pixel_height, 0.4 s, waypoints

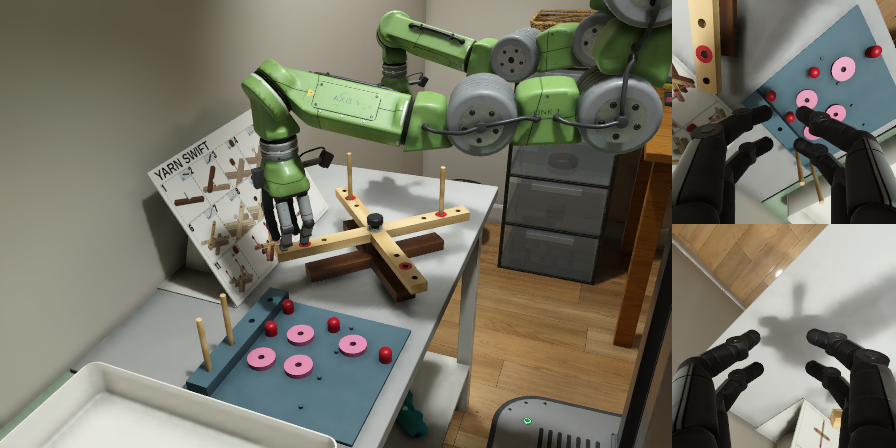R 120 563 1438, 0 100 0, 42 0 -91, 45, tips 19 -30 147, 18 30 147, -18 30 146, -18 -30 146. L -106 521 882, 1 100 0, 43 -1 -90, 22, tips 19 19 146, 18 -19 146, -18 -19 146, -18 18 146. Base. Camera 703, -3 49 87, 100 5 0

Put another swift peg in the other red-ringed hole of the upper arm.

R394133140500500500501i500500500m500500500r500499500 L208280168500458502501t500499500i500499500m500500500r500500500 B500500500
